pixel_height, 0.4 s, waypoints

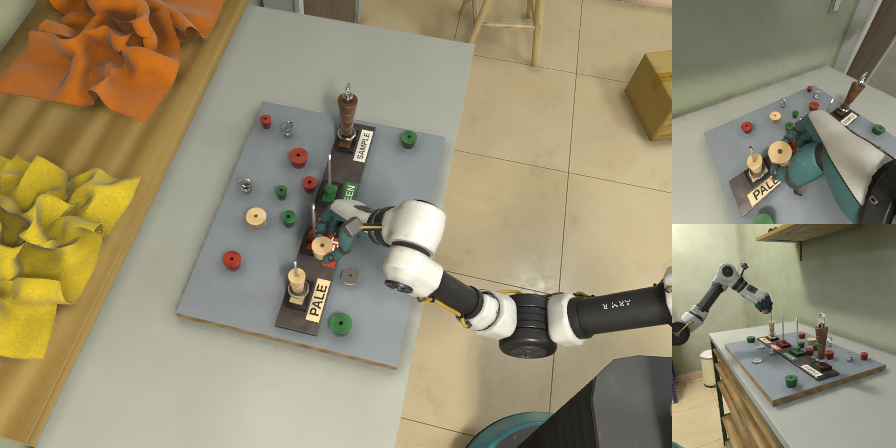R -21 975 541, -49 85 -19, -36 0 93, 18, tips 15 23 124, 15 67 125, 7 45 63, -10 42 57, -22 41 51. Base. Camera 1162, 0 86 52, 100 0 0

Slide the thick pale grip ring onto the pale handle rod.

R295249211500500500485t500509499i501491498m500500500r499501499l500500500 B500500500
